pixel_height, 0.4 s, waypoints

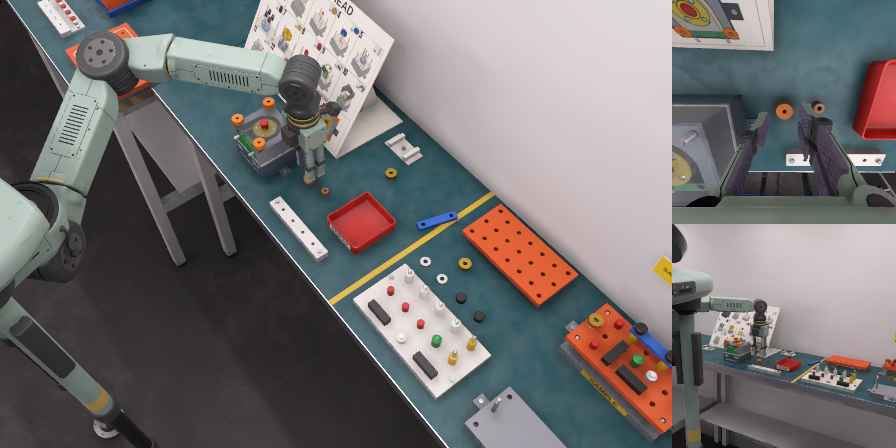R -88 1088 880, 0 100 0, 59 0 -80, 37. Base. Camera 1144, -2 83 56, 100 3 0

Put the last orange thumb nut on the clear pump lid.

R309174023500500500502 B500500500
